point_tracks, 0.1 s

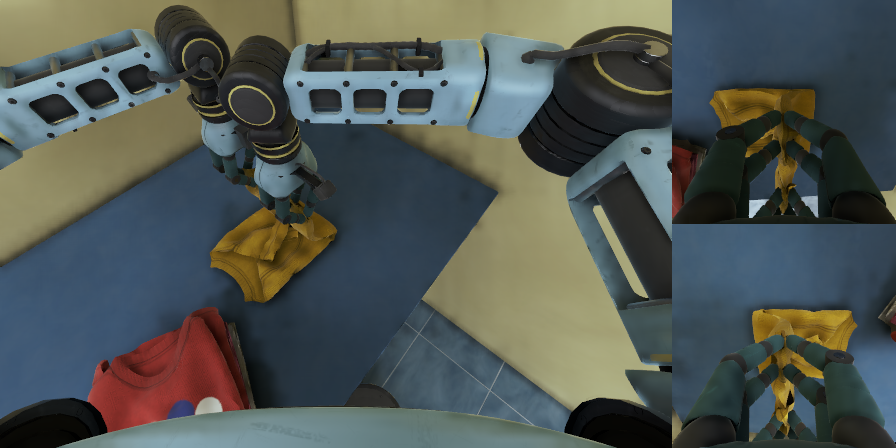R -66 -28 481, 5 51 86, -67 66 -35, 0, tips 19 -7 131, 19 9 131, -19 6 131, -19 -12 132. L -157 -94 527, 4 51 86, 66 -66 36, 0, tips 18 7 132, 19 -9 132, -19 -9 131, -19 8 130. Base. Head 0 56. Camera 536, 0 -55 -83
0: (280.3, 154.9, 0.378)
1: (299.7, 202.5, 0.485)
2: (291.1, 210.1, 0.478)
3: (0.019, -0.007, 0.131)
4: (0.019, 0.009, 0.131)
5: (-0.019, 0.006, 0.131)
6: (-0.019, -0.012, 0.132)
10: (224.3, 117.2, 0.424)
11: (253.1, 168.1, 0.531)
12: (244.7, 174.7, 0.524)
13: (0.018, 0.007, 0.132)
14: (0.019, -0.009, 0.132)
15: (-0.019, -0.009, 0.131)
16: (-0.019, 0.008, 0.130)
base: (0.000, 0.000, 0.000)
head: (0.000, 0.978)

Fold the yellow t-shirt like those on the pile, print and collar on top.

0: (277.4, 156.1, 0.375)
1: (297.7, 203.5, 0.482)
2: (289.1, 211.2, 0.475)
3: (0.019, 0.022, 0.112)
4: (0.019, -0.031, 0.100)
5: (-0.019, -0.032, 0.100)
6: (-0.019, 0.030, 0.101)
10: (221.5, 117.8, 0.421)
11: (251.3, 168.7, 0.528)
12: (242.7, 175.4, 0.521)
13: (0.018, -0.024, 0.111)
14: (0.019, 0.033, 0.099)
15: (-0.019, 0.030, 0.101)
16: (-0.019, -0.030, 0.101)
